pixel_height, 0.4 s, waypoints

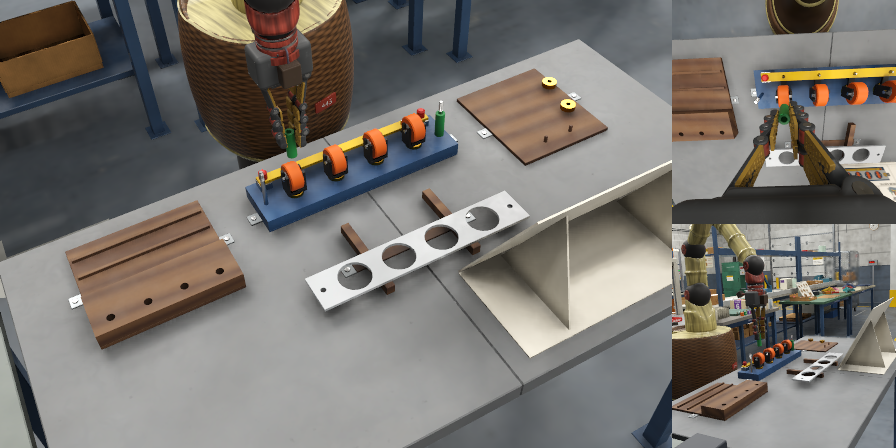R -121 817 963, 0 100 0, 88 0 47, 16. Camera 992, -4 73 68, 100 5 0

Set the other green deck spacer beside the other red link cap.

R255144169500500501493
